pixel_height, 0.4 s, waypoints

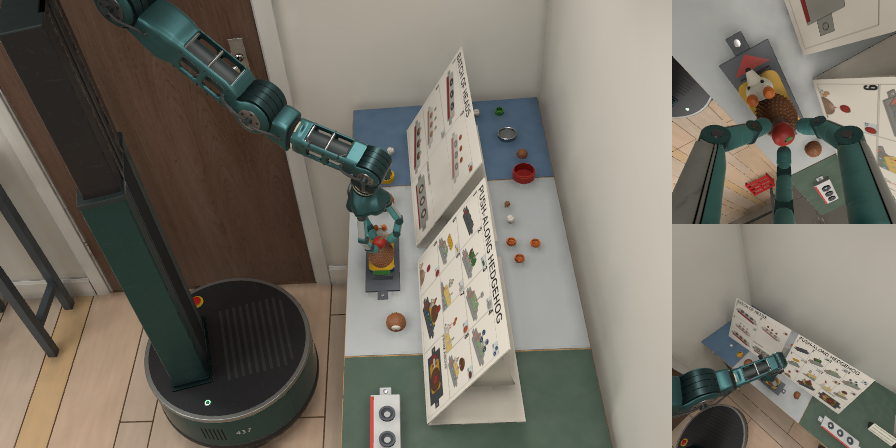R -66 1320 1154, 13 97 -20, 51 -24 -82, 35, tips 0 -26 152, 22 13 152, -23 13 152. Base. Camera 1417, -9 73 67, 99 12 0

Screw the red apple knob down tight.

R378239097500394500501t500500500i500500500m500500500 B500500500
